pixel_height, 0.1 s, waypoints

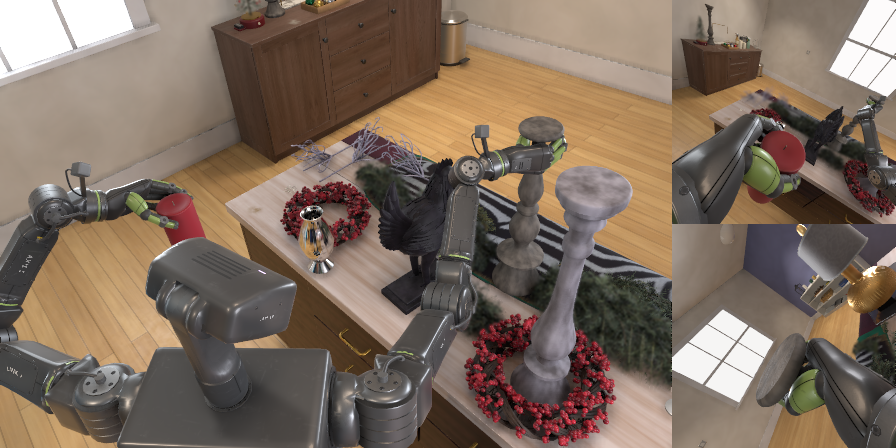R 410 654 1023, 59 -8 80, 81 1 -59, 18, tips 15 31 123, 22 65 125, 5 62 123, -12 63 122, -29 61 109. L -382 629 806, 81 57 -11, -14 0 -99, 63, tips 15 -15 125, 21 -91 125, 4 -94 125, -13 -94 121, -27 -89 109. Camera 1110, -7 65 76, 99 10 0

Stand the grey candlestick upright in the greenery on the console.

R547132453498500501530t500484500i499513499m500513502r500512500l500516501 L177211482500501501486t504463489i500519500m501513499r501507500l499500500
